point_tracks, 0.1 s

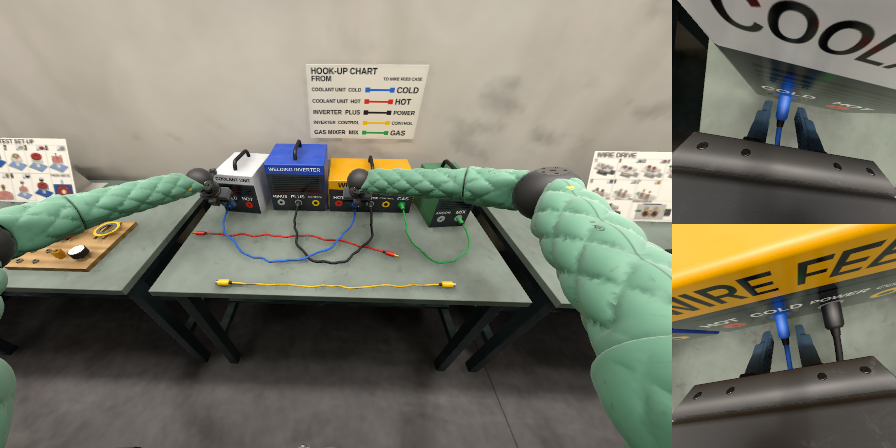R 85 -87 1015, 1 32 95, 100 2 -2, 32. L -477 -90 1023, 6 32 94, 99 9 -10, 32. Base. Head 3 40. Camera 1473, 0 -75 -66
0: (356.3, 191.2, 0.902)
1: (348.4, 203.2, 1.016)
2: (360.1, 203.4, 1.015)
10: (212.6, 190.5, 0.910)
11: (233.5, 203.3, 1.021)
12: (222.3, 202.4, 1.026)
base: (0.000, 0.000, 0.000)
head: (0.051, 0.703)

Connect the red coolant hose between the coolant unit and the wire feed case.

0: (355.2, 188.9, 0.875)
1: (348.7, 201.3, 0.991)
2: (360.7, 202.2, 0.986)
10: (209.9, 188.6, 0.888)
11: (231.0, 201.7, 1.000)
12: (219.4, 201.1, 1.003)
